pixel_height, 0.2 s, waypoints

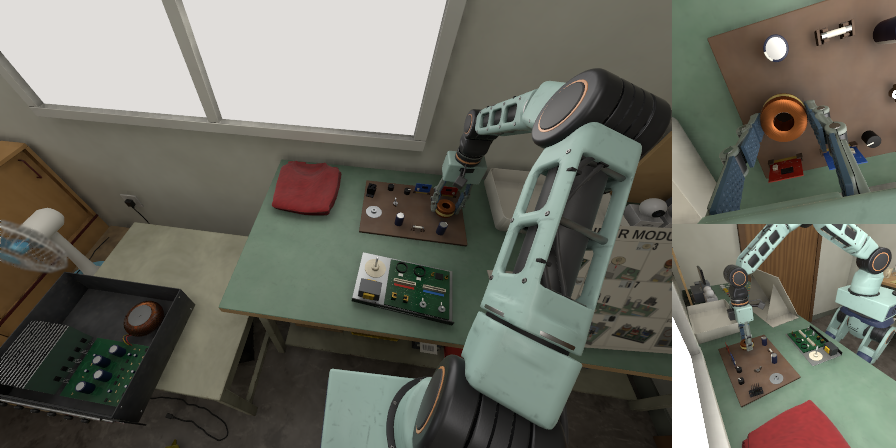R 340 651 595, 0 100 1, -99 0 16, 57. Base. Camera 697, 0 78 63, 100 0 0

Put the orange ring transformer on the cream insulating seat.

R446199077500500500488 B500500500
